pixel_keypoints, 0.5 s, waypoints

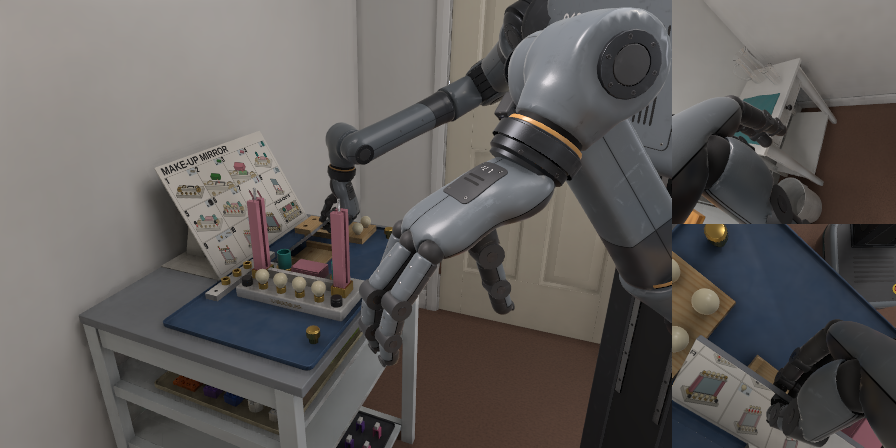R -22 -6 1224, -61 56 56, 66 75 -2, 2, tips 17 36 123, 24 55 123, 6 55 124, -13 42 58. L 88 75 415, 4 92 38, 96 -14 24, 96, tips 17 13 122, 29 -106 123, 6 -107 125, -18 -107 121. Camera 1346, -4 -92 -38

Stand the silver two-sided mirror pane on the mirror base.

R520447497487487497491493498t501517494i499494498m500490496r500500499 L610427499
